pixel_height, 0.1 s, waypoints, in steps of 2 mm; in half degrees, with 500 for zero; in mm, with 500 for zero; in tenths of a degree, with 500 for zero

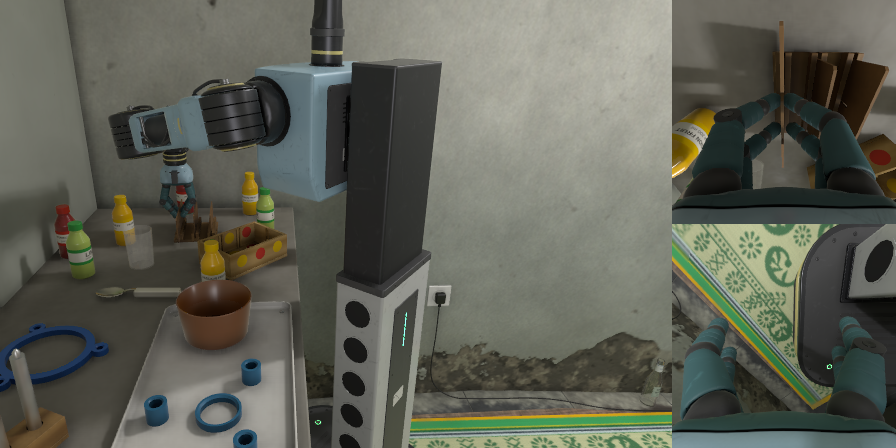R 180 928 1173, 20 97 -14, -56 0 -83, 112, tips 19 -66 131, 19 66 131, -19 66 131, -19 -66 131. L -412 490 1263, 0 100 0, 98 0 19, 0, tips 19 6 132, 19 -10 131, -19 -10 131, -19 10 131. Base. Camera 1359, 1 38 93, 100 -3 0

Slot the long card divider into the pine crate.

R386367215t500500500i500500500m500500500r500500500 L179207438500500500501t500494496i500509496m500509496r500492496 B500500500
